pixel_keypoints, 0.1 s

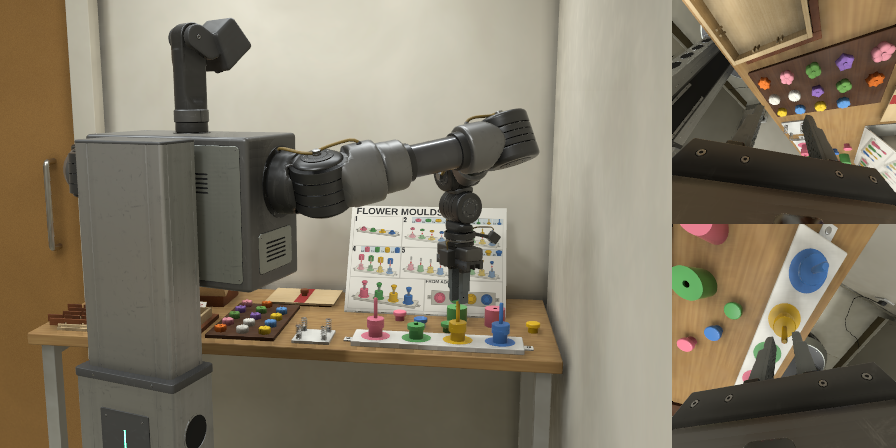R 279 165 1721, 1 98 18, 48 15 -87, 24. L -287 115 1877, 32 94 -15, 68 -12 72, 54. Base. Camera 574, -1 -99 -17

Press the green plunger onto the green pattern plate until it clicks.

R622514498615587498627594498 L370500500 B500500500
